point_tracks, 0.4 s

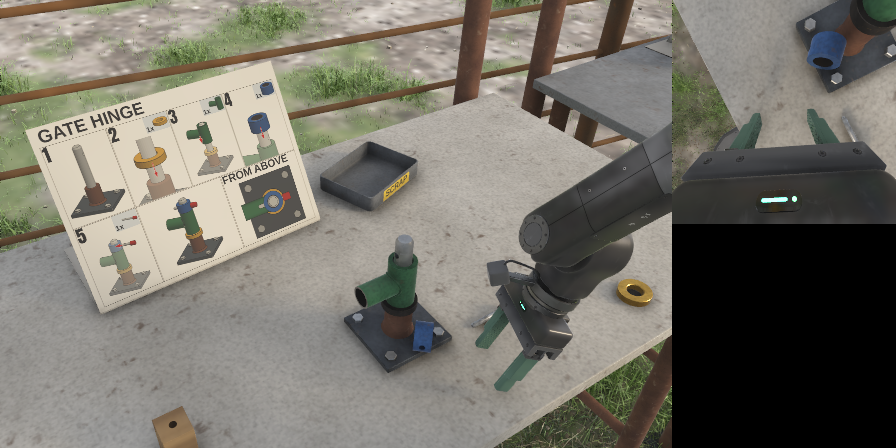R 224 193 896, -40 76 52, -17 -62 77, 66. Camera 742, 0 -78 -62
0: (542.1, 301.0, 0.833)
1: (505.3, 384.9, 0.863)
2: (483.2, 337.1, 0.929)

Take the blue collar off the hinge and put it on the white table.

0: (538.8, 293.0, 0.840)
1: (477.0, 363.2, 0.868)
2: (469.4, 317.0, 0.935)
